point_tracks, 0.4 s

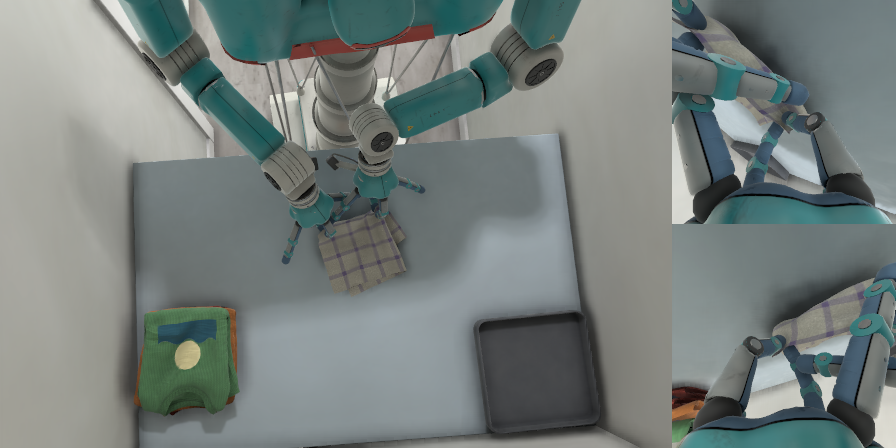R -23 12 1090, 27 50 82, 63 55 -54, 1, tips 0 -6 123, 97 0 107, 0 8 123, -99 0 106. L 82 -29 1093, 8 62 78, -36 -71 60, 1, tips 0 6 123, 99 0 106, 0 -8 123, -98 0 107. Base. Camera 1932, 0 -13 -99
0: (304.7, 196.6, 0.991)
1: (320.4, 225.9, 1.095)
2: (326.9, 231.8, 1.084)
3: (0.000, -0.006, 0.123)
4: (0.097, 0.000, 0.107)
5: (0.000, 0.008, 0.123)
6: (-0.099, 0.000, 0.106)
10: (374.1, 167.0, 1.000)
11: (373.7, 205.3, 1.099)
12: (377.8, 212.4, 1.087)
13: (0.000, 0.006, 0.123)
14: (0.099, 0.000, 0.106)
15: (0.000, -0.008, 0.123)
16: (-0.098, 0.000, 0.107)
base: (0.000, 0.000, 0.000)

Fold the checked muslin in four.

0: (299.4, 185.2, 1.010)
1: (315.2, 213.9, 1.116)
2: (321.3, 219.4, 1.106)
3: (0.000, -0.002, 0.121)
4: (0.100, 0.000, 0.104)
5: (0.000, 0.002, 0.120)
10: (367.9, 155.5, 1.019)
11: (367.6, 193.4, 1.120)
12: (371.5, 200.2, 1.108)
13: (0.000, 0.002, 0.120)
14: (0.099, 0.000, 0.105)
15: (0.000, -0.002, 0.119)
16: (-0.098, 0.000, 0.106)
